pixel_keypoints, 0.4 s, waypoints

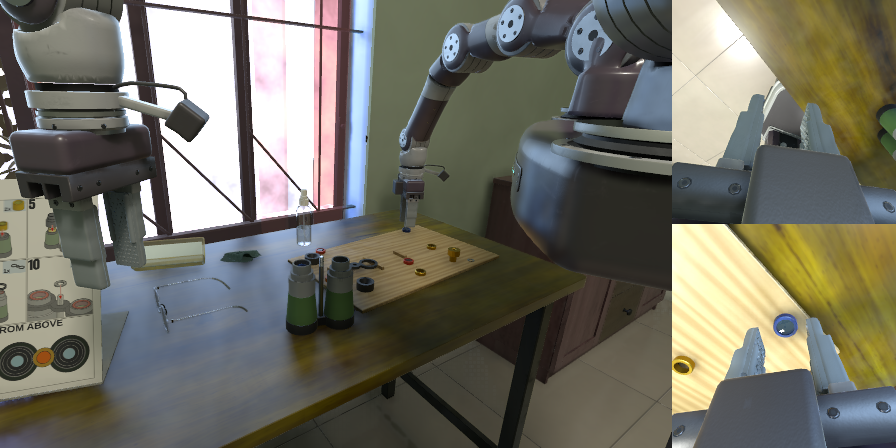R 202 -11 1082, -2 94 33, -11 -33 94, 40. L -208 36 356, -2 94 33, 23 -32 92, 36. Base. Camera 382, 3 -94 -33

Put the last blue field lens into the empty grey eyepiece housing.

R573440508573507507567497507 L252360500298539500252577500 B500500500
